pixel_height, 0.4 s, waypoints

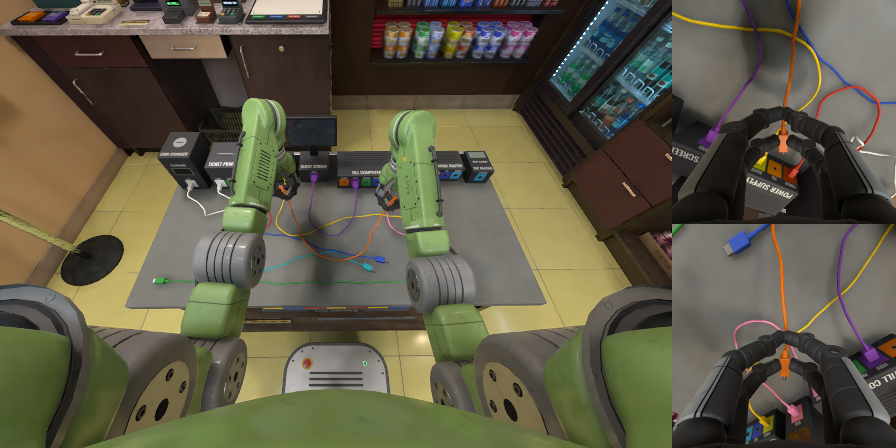R 162 577 430, 2 100 0, -80 1 60, 0, tips 19 -5 147, 18 5 146, -18 11 146, -18 -10 145. L -157 579 473, 0 100 1, -86 0 -52, 0, tips 18 3 147, 18 -6 147, -18 -11 146, -18 10 145. Base. Head 0 58. Camera 675, 0 85 53, 100 0 0

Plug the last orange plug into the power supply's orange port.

R351193077500450501501t500532478i500458466m500459471r500540471 L272187063501544500500t500469478i500543465m500541471r500459471 B500500500 E499500
